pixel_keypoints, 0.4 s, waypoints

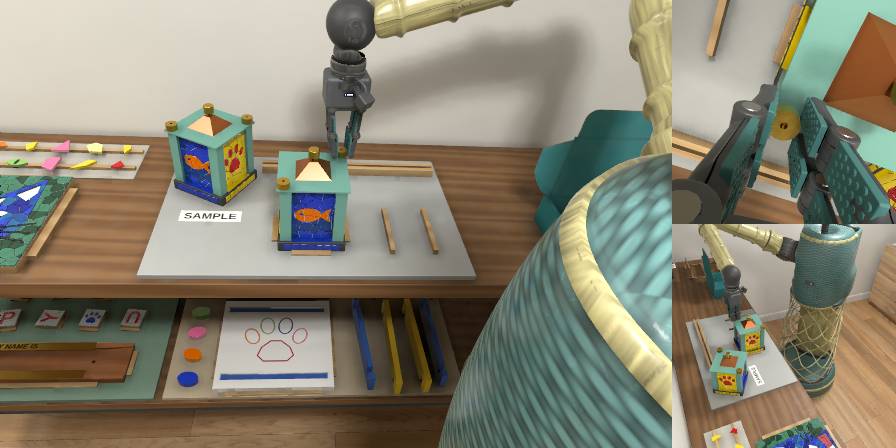R 11 -159 932, -7 77 64, -99 5 -16, 20. Camera 1512, 7 -77 -64

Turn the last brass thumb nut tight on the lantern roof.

R509294500508383491501377508
